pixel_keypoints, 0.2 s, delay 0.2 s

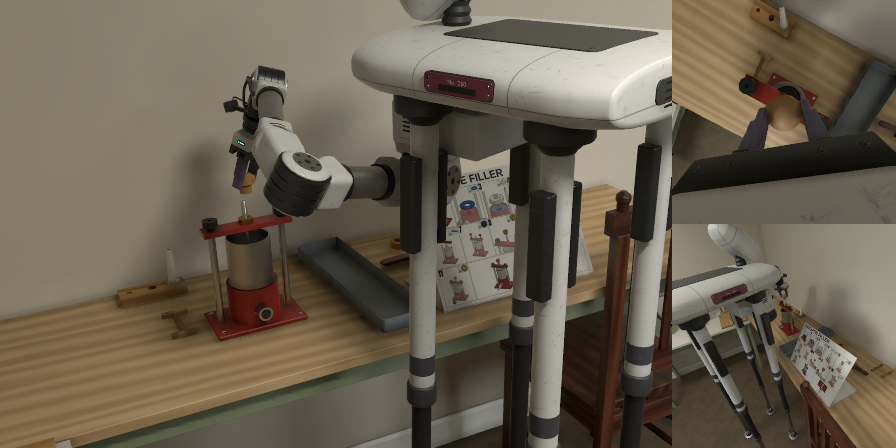R -195 -97 1736, -27 82 51, 44 -37 82, 44. Base. Camera 894, -5 -92 -38

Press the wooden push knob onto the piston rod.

R419369501400447502413435498
